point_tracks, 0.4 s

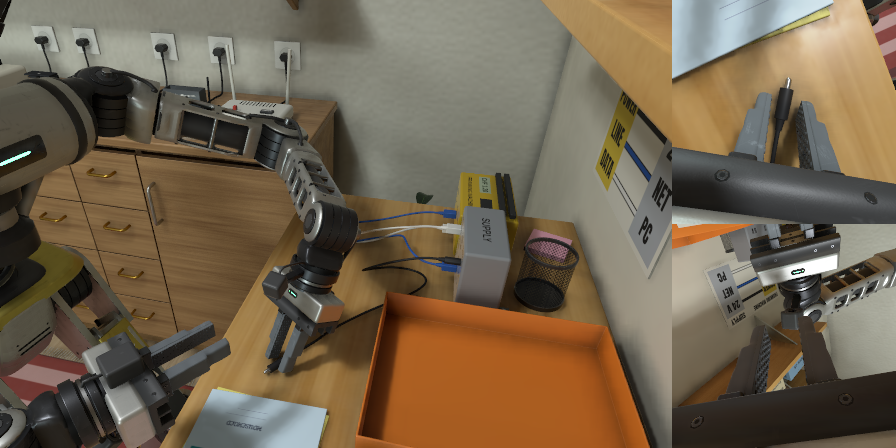R -144 135 542, 76 -36 55, -65 -42 63, 26. L -80 192 683, -35 91 23, -66 -42 63, 23. Base. Camera 552, 1 -84 -55
0: (103.2, 399.0, 0.476)
1: (220.2, 352.3, 0.527)
2: (200.9, 329.4, 0.556)
10: (307.8, 283.1, 0.655)
11: (271.2, 346.9, 0.696)
12: (288.5, 364.6, 0.669)
base: (0.000, 0.000, 0.000)

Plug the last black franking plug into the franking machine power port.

10: (308.0, 283.0, 0.655)
11: (275.9, 351.4, 0.689)
12: (284.0, 359.6, 0.677)
